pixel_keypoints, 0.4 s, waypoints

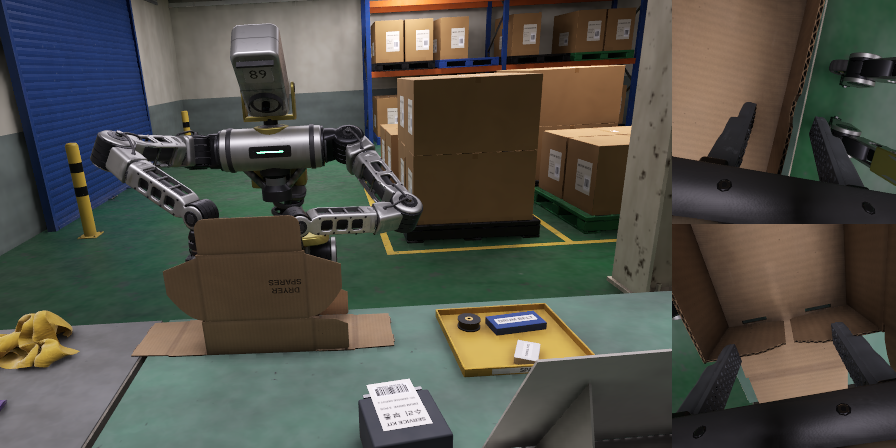R -286 179 1124, 6 96 29, 2 29 -96, 84. L -148 185 1202, -26 91 32, -1 -33 94, 50. Base. Camera 587, -5 -95 -30

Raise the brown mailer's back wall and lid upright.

R370548504382604507372636502 L462541495453596495449616495 B500500500
